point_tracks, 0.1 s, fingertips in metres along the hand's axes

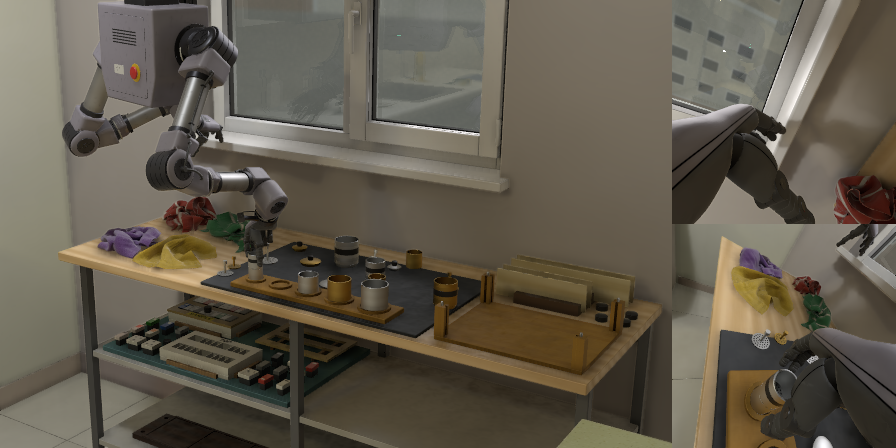R -224 93 2768, -1 96 28, -35 -27 90, 68, tips 15 5 124, 24 88 125, 5 89 125, -11 40 65, -27 38 59. L -424 -256 3262, -21 61 76, -65 49 -58, 96, tips 15 12 123, 26 -105 124, 5 -106 125, -16 -106 122, -40 -102 103. Base. Camera 970, 1 -96 -28
0: (253.8, 214.9, 2.734)
1: (258.8, 261.2, 2.728)
2: (250.0, 251.7, 2.807)
3 thumb: (0.015, 0.005, 0.124)
4 index: (0.024, 0.088, 0.125)
5 middle: (0.005, 0.089, 0.125)
6 ring: (-0.011, 0.040, 0.065)
7 little: (-0.027, 0.038, 0.059)
10: (209.5, 119.4, 3.171)
11: (192.4, 152.8, 3.229)
12: (218.1, 136.9, 3.295)
13 thumb: (0.015, 0.012, 0.123)
14 index: (0.026, -0.105, 0.124)
15 middle: (0.005, -0.106, 0.125)
16 ring: (-0.016, -0.106, 0.122)
17 little: (-0.040, -0.102, 0.103)
base: (0.000, 0.000, 0.000)

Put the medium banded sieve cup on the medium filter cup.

0: (253.8, 214.2, 2.733)
1: (258.8, 260.6, 2.727)
2: (249.9, 251.0, 2.807)
6 ring: (-0.011, 0.040, 0.066)
